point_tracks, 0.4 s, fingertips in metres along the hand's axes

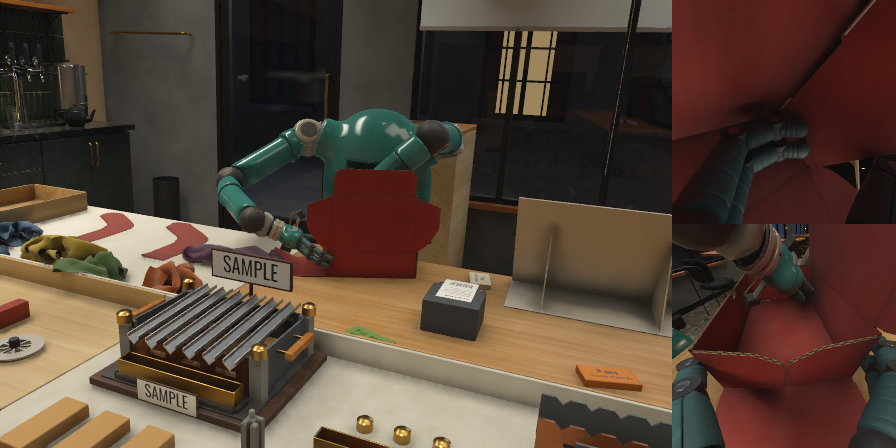R -18 79 1543, 92 38 11, 1 27 -96, 126, tips 0 -84 139, 12 89 136, -12 88 137. L 188 114 1500, 63 71 -31, 78 -55 32, 72, tips 0 104 126, 12 13 124, -12 17 124. Base. Camera 530, 4 -96 -26
0: (289.2, 234.8, 1.529)
1: (328.7, 243.1, 1.613)
2: (328.5, 259.7, 1.472)
3 thumb: (0.000, -0.084, 0.139)
4 index: (0.012, 0.089, 0.136)
5 middle: (-0.012, 0.088, 0.137)
10: (375.0, 233.2, 1.537)
11: (415.7, 255.2, 1.515)
12: (391.0, 274.4, 1.485)
13 thumb: (0.000, 0.104, 0.126)
14 index: (0.012, 0.013, 0.124)
15 middle: (-0.012, 0.017, 0.124)
base: (0.000, 0.000, 0.000)

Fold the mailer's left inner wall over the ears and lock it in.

0: (289.0, 235.3, 1.530)
1: (328.5, 243.7, 1.613)
2: (328.1, 260.3, 1.473)
3 thumb: (0.000, -0.060, 0.148)
4 index: (0.012, 0.076, 0.142)
5 middle: (-0.012, 0.054, 0.149)
10: (377.7, 233.6, 1.537)
11: (417.2, 256.7, 1.513)
12: (395.0, 273.8, 1.487)
13 thumb: (0.000, 0.096, 0.132)
14 index: (0.012, 0.016, 0.126)
